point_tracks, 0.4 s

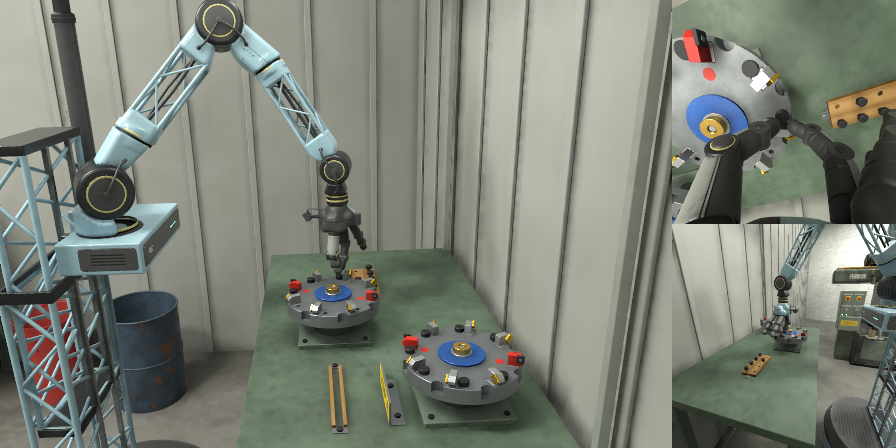R 11 113 1585, 4 95 30, 34 -29 89, 9, tips 0 -17 176, 30 125 157, 0 15 178, -30 124 157. Base. Camera 1595, -3 -95 -31
0: (337.3, 222.3, 1.550)
1: (337.4, 264.6, 1.573)
2: (340.8, 261.1, 1.598)
3: (0.000, -0.017, 0.176)
4: (0.030, 0.125, 0.157)
5: (0.000, 0.015, 0.178)
6: (-0.030, 0.124, 0.157)
base: (0.000, 0.000, 0.000)

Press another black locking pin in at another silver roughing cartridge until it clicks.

0: (345.2, 205.1, 1.602)
1: (344.4, 246.3, 1.625)
2: (349.1, 243.2, 1.649)
4: (0.030, 0.124, 0.157)
5: (0.000, 0.015, 0.179)
